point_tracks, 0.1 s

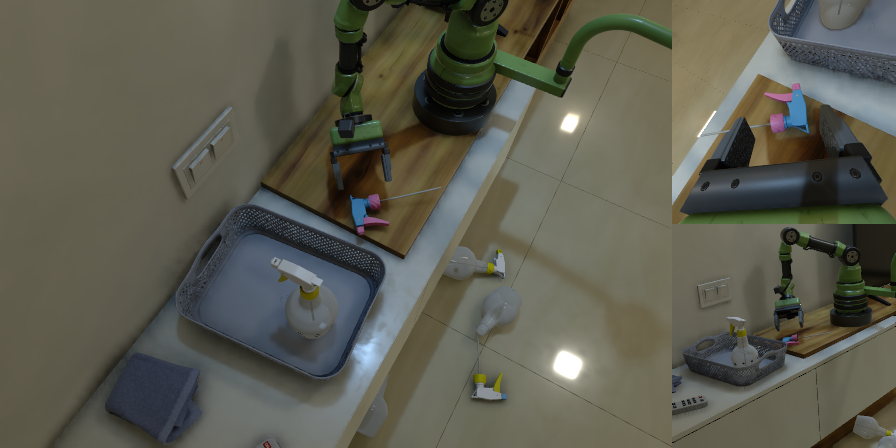R 52 -85 1012, 18 98 13, -98 17 2, 80. Camera 1335, 0 -51 -86
0: (351.7, 114.6, 0.997)
1: (388.7, 173.4, 1.010)
2: (336.6, 182.8, 1.013)

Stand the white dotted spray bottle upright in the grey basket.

0: (351.1, 92.2, 0.958)
1: (389.7, 153.6, 0.972)
2: (335.5, 163.4, 0.974)
